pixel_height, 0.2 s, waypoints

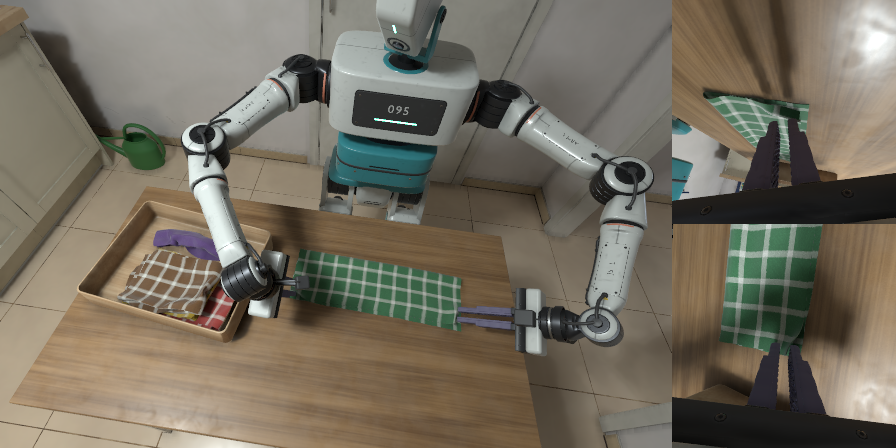R -64 760 364, 23 90 37, -15 41 -90, 12. L 350 760 305, -69 65 33, -17 30 -94, 12. Base. Camera 800, 5 80 59, 100 -6 0

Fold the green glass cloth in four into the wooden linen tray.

R289288049494500501500 L468316049500500500500 B500500500
